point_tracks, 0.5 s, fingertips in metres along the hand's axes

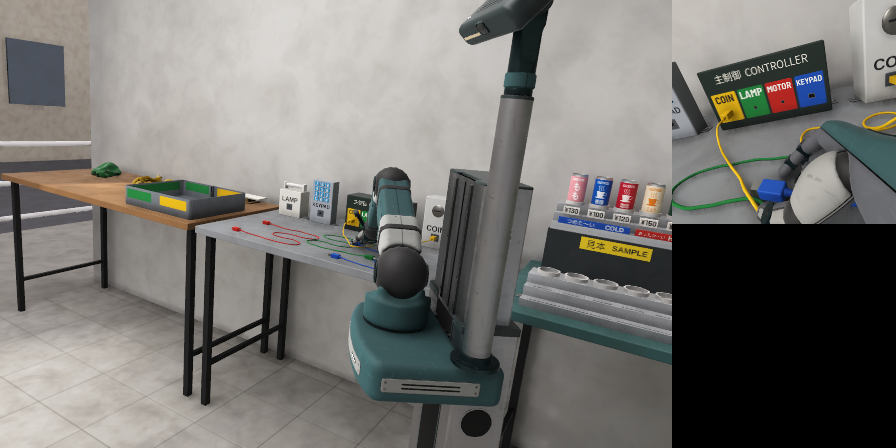R 82 69 1901, -61 38 70, 73 -9 68, 20, tips 16 23 124, 15 72 125, 6 43 74. Base. Camera 1293, 9 -97 -22
0: (377.9, 229.6, 1.817)
1: (353.0, 242.0, 1.887)
2: (360.4, 240.8, 1.915)
3 thumb: (0.016, 0.023, 0.124)
4 index: (0.015, 0.072, 0.125)
5 middle: (0.006, 0.043, 0.074)
base: (0.000, 0.000, 0.000)

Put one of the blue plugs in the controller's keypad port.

0: (377.8, 229.9, 1.817)
1: (354.0, 242.1, 1.891)
2: (359.4, 241.2, 1.911)
3 thumb: (0.015, 0.030, 0.124)
4 index: (0.015, 0.063, 0.125)
